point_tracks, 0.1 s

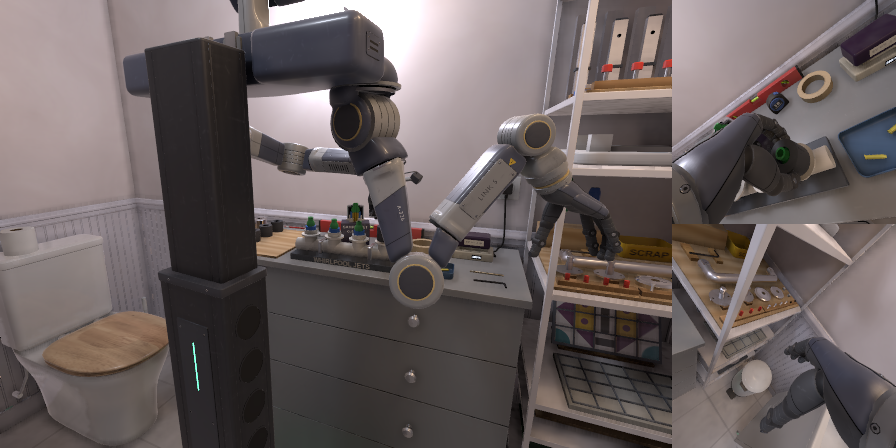R 426 50 633, 0 97 24, 100 0 2, 96, tips 15 -12 123, 21 106 124, 4 106 125, -13 107 122, -28 104 102. L 153 15 1056, 0 97 24, -23 23 -95, 47, tips 16 -15 125, 24 -77 126, 6 -77 126, -10 -40 66, -21 -39 59. Base. Camera 388, -1 -97 -24
0: (576.2, 185.5, 0.604)
1: (534.1, 250.2, 0.632)
2: (595.9, 250.0, 0.634)
3: (0.015, -0.012, 0.123)
4: (0.021, 0.106, 0.124)
5: (0.004, 0.106, 0.125)
6: (-0.013, 0.107, 0.122)
7: (-0.028, 0.104, 0.102)
10: (385.6, 189.4, 1.028)
11: (383.4, 230.7, 1.025)
12: (385.3, 225.4, 1.088)
13: (0.016, -0.015, 0.125)
14: (0.024, -0.077, 0.126)
15: (0.006, -0.077, 0.126)
16: (-0.010, -0.040, 0.066)
17: (-0.021, -0.039, 0.059)
base: (0.000, 0.000, 0.000)

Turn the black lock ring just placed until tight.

0: (576.1, 185.5, 0.604)
1: (534.1, 250.2, 0.632)
2: (595.9, 250.0, 0.634)
10: (385.6, 189.3, 1.028)
11: (381.8, 229.9, 1.033)
12: (386.9, 226.1, 1.079)
13: (0.016, -0.023, 0.124)
14: (0.023, -0.073, 0.125)
15: (0.006, -0.073, 0.124)
16: (-0.010, -0.040, 0.064)
17: (-0.021, -0.039, 0.057)
